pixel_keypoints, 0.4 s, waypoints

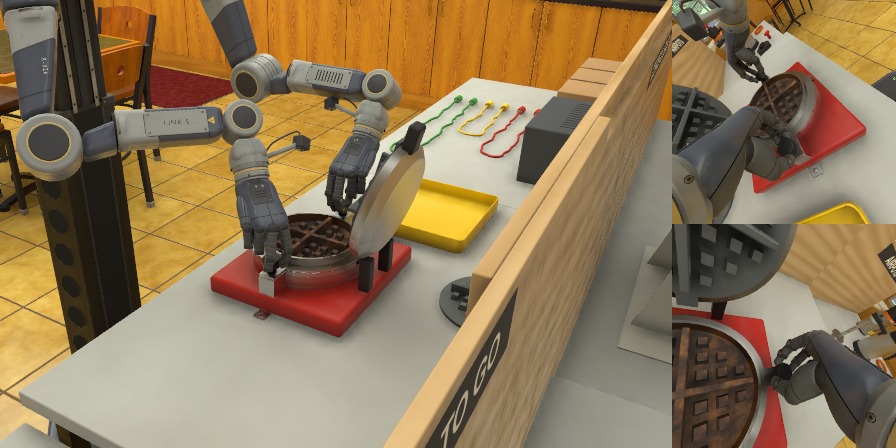R -109 59 1128, -3 88 47, 40 45 -80, 17, tips 19 31 123, 27 62 124, -1 64 124, -9 40 61, -20 39 55. L 16 -43 1325, -3 88 47, 51 -40 76, 21, tips 14 -30 123, 24 -67 125, 4 -66 124, -10 -40 60, -21 -40 54. Base. Camera 1484, 3 -88 -47

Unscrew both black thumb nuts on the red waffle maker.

R434455498429548487442551508t498533485i494484495m507482492r499501496l500501497 L508384499504463495508470503t507461480i496522491m501518492r500498496l500498498 B500500500
